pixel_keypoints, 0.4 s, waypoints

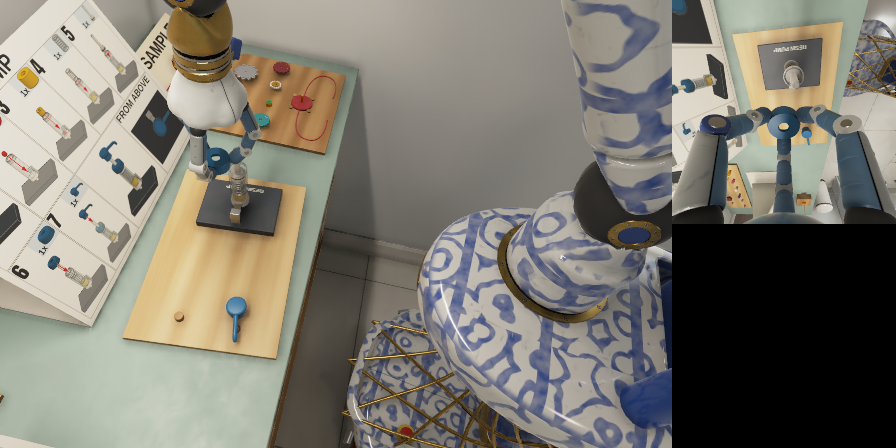R -165 -91 614, -13 56 82, 75 60 -28, 33, tips 0 -25 146, 21 12 146, -21 12 146. Base. Camera 653, 12 -56 -82

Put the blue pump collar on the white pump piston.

R392256536385359520411370542t500509497i488493495m512493495 B500500500
